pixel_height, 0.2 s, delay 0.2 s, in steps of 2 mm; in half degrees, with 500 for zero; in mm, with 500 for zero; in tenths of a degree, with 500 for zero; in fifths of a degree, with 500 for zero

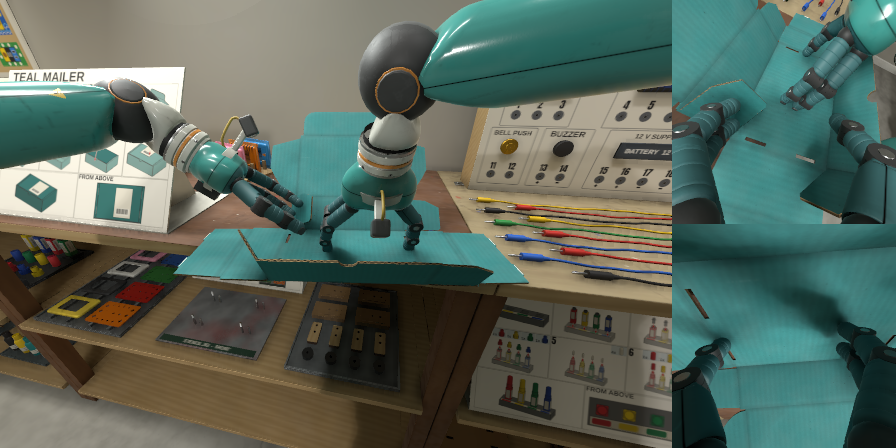R 50 209 327, -2 93 36, -100 -4 4, 111, tips 0 -65 145, 12 62 147, -12 64 147. L -67 169 341, 78 62 6, 21 -18 -96, 93, tips 0 57 145, 12 -53 147, -12 -55 147. Base. Head 3 29. Camera 1070, 0 48 88, 100 0 0

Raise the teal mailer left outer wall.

R367244428499501502497t500503501i500502500m500499500 L267210453498498496501t500500500i500498499m500499499 B500500500
